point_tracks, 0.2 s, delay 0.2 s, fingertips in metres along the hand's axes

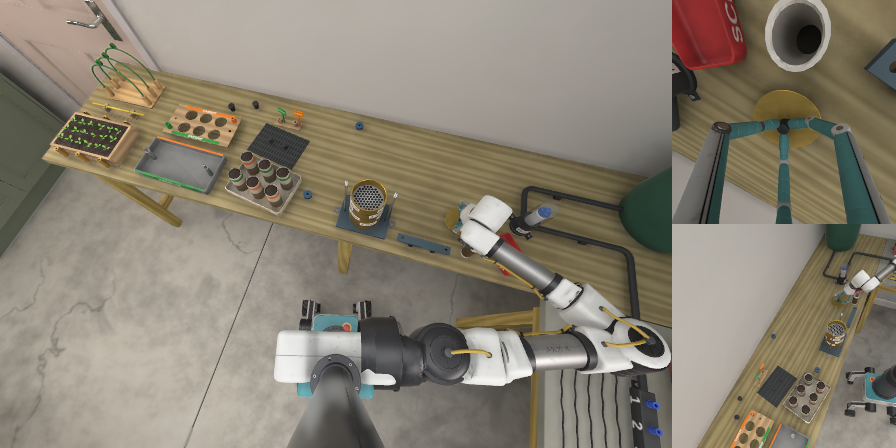R 457 -15 1001, 20 4 98, -95 -23 21, 14, tips 0 -14 198, 11 7 199, -12 7 199. Base. Camera 960, -1 -36 -93
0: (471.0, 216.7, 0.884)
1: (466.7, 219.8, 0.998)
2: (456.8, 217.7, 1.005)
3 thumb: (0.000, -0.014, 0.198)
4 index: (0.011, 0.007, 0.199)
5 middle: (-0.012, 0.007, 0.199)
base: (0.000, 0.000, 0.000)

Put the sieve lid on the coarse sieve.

0: (481.6, 205.3, 0.804)
1: (472.5, 209.2, 0.920)
2: (466.2, 208.2, 0.924)
3 thumb: (0.000, 0.000, 0.194)
4 index: (-0.007, -0.004, 0.191)
5 middle: (0.006, -0.004, 0.191)
